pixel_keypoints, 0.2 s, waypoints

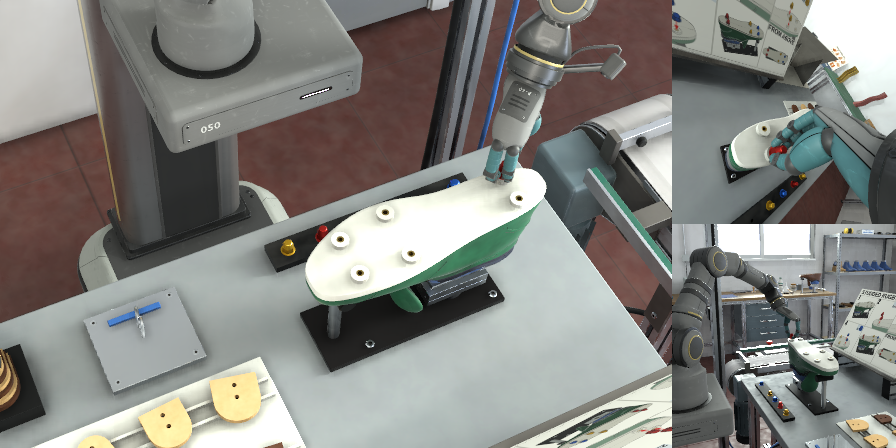R 199 -65 1311, -4 58 81, -52 68 -51, 7, tips 11 28 104, 19 46 105, 5 50 106. Base. Camera 1223, 5 -58 -81

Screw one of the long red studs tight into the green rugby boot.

R688314500673409499664423502t502511497i499497499m500492496 B500500500
